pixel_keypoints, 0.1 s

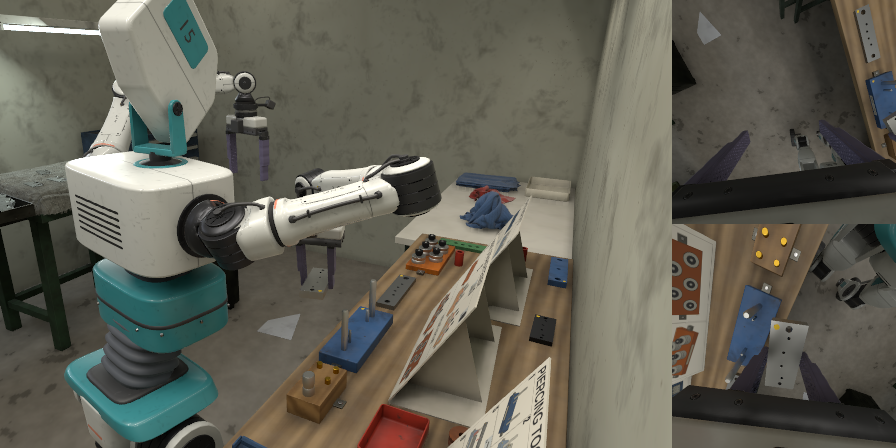R -44 138 1161, 2 86 51, -98 -8 18, 56. L -261 -153 1431, -2 95 33, 77 22 -60, 128. Base. Camera 687, 2 -94 -33

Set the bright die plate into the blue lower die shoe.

R488520500500581510473583491 L411362500 B500500500
